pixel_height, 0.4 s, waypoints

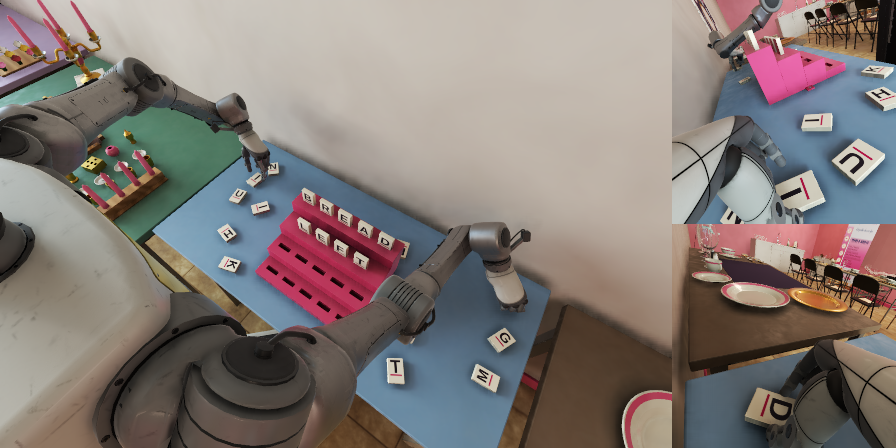R 481 835 294, 37 93 6, 15 1 -99, 21, tips 14 23 134, 16 74 135, 7 47 77, -11 44 68. L -306 815 764, -14 97 -20, -81 0 58, 36, tips 13 -15 134, 16 -87 136, 6 -47 80, -11 -43 71. Base. Camera 852, -1 83 55, 100 2 0

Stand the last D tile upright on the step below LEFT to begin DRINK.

R513297039499495500485t501517497i502484496m500500495r500501495 L255172037500500500499t500500500m500500500r500500499 B500500500
